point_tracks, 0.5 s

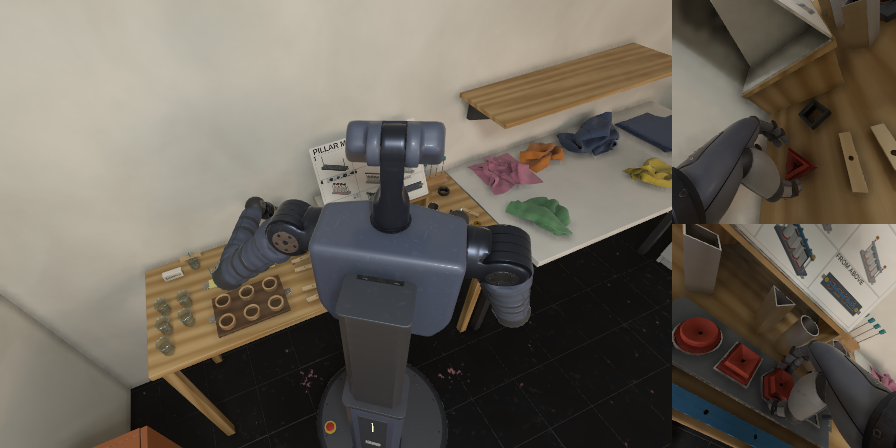R 353 61 1370, 9 68 73, -38 -65 66, 43, tips 15 17 124, 24 75 125, 6 75 125, -10 42 56, -22 42 51. L -183 24 1462, 8 69 72, -73 54 -43, 58, tips 15 -10 124, 24 -83 125, 6 -83 125, -10 -40 66, -22 -39 60. Base. Camera 1097, -8 -69 -72
0: (431.8, 217.2, 1.283)
1: (433.1, 245.0, 1.350)
2: (424.0, 233.7, 1.391)
3: (0.015, 0.017, 0.124)
4: (0.024, 0.075, 0.125)
5: (0.006, 0.075, 0.125)
6: (-0.010, 0.042, 0.056)
7: (-0.022, 0.042, 0.051)
10: (284.2, 207.6, 1.375)
11: (282.0, 234.2, 1.445)
12: (297.1, 223.7, 1.478)
13: (0.015, -0.010, 0.124)
14: (0.024, -0.083, 0.125)
15: (0.006, -0.083, 0.125)
16: (-0.010, -0.040, 0.066)
17: (-0.022, -0.039, 0.060)
base: (0.000, 0.000, 0.000)

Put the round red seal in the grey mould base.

0: (431.3, 219.1, 1.291)
1: (431.6, 245.3, 1.363)
2: (424.7, 236.6, 1.394)
3: (0.017, 0.039, 0.120)
4: (0.022, 0.065, 0.123)
5: (0.006, 0.065, 0.123)
6: (-0.010, 0.043, 0.056)
7: (-0.021, 0.042, 0.051)
10: (285.5, 211.7, 1.390)
11: (283.2, 237.8, 1.461)
12: (298.1, 227.4, 1.494)
13: (0.015, -0.011, 0.124)
17: (-0.021, -0.039, 0.059)
